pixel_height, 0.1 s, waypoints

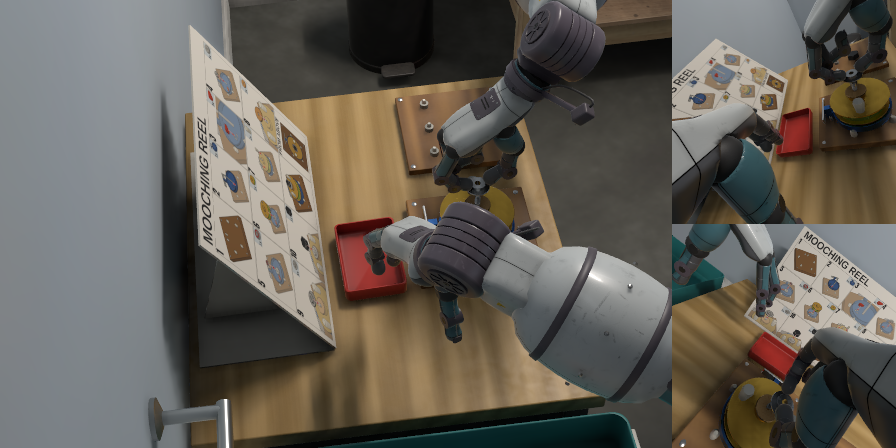R 121 1195 1075, 0 100 0, -98 0 -18, 7, tips 24 37 134, 28 72 136, 8 55 79. L 33 1189 881, 0 100 0, 55 0 -83, 119, tips 21 14 152, 30 -129 154, 5 -130 154. Camera 1311, -5 76 65, 100 6 0

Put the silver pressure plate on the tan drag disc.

R475188114500502500493t501508497i501492496m500500500 L419292122501500499500t501500500i500500500m500500500
